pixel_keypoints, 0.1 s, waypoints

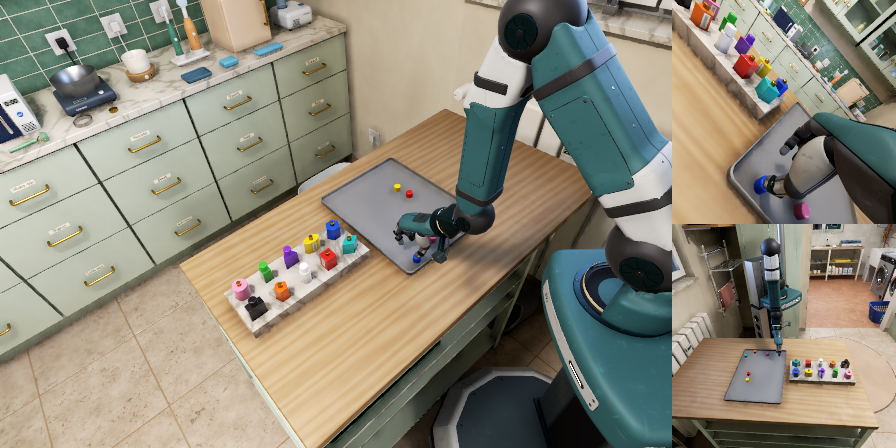R 180 56 969, 3 61 79, -72 -54 44, 23, tips 15 21 124, 15 73 125, 6 43 74. Base. Camera 1550, -9 -69 -72

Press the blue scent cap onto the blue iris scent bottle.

R577486507580540505563523508t500500500i500500500m500501500 B500500500
